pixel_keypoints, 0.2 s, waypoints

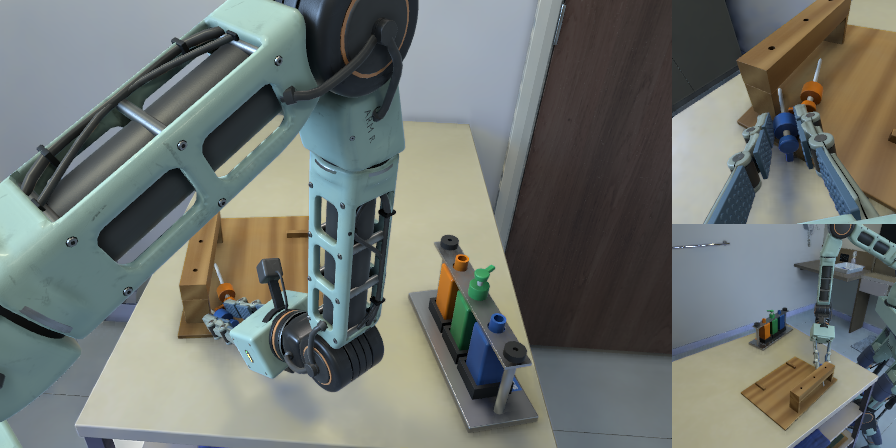R -159 134 829, -59 1 81, 69 -50 51, 25. Base. Camera 623, 2 -82 -57

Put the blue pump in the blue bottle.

R451672458397663466416641460 B500500500
